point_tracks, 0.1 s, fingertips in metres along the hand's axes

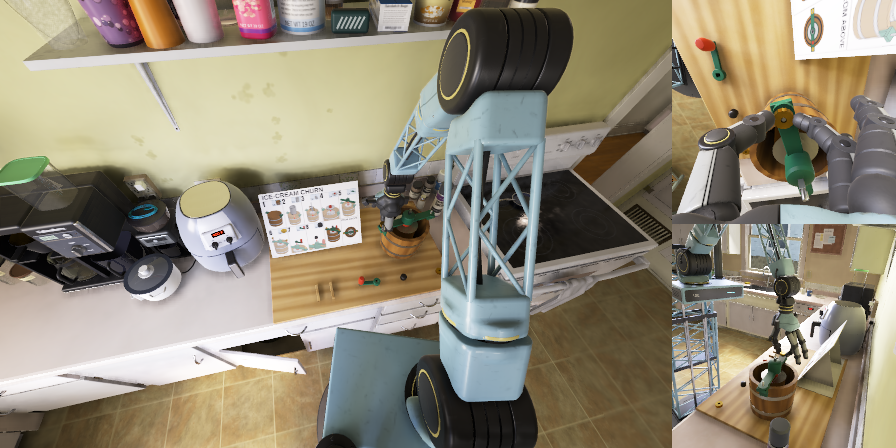R 194 -7 1016, 0 57 82, -2 -82 57, 23, tips 0 -24 176, 30 95 176, 0 22 178, -30 94 176. Camera 1027, 0 -60 -80
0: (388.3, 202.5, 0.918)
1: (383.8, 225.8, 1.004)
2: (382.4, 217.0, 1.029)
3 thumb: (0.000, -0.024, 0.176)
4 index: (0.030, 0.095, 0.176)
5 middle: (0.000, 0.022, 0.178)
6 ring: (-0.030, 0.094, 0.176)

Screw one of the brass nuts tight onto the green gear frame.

0: (388.5, 202.2, 0.916)
1: (385.5, 225.3, 1.004)
2: (380.8, 216.9, 1.027)
3 thumb: (0.000, -0.025, 0.176)
4 index: (0.030, 0.096, 0.176)
5 middle: (0.000, 0.023, 0.178)
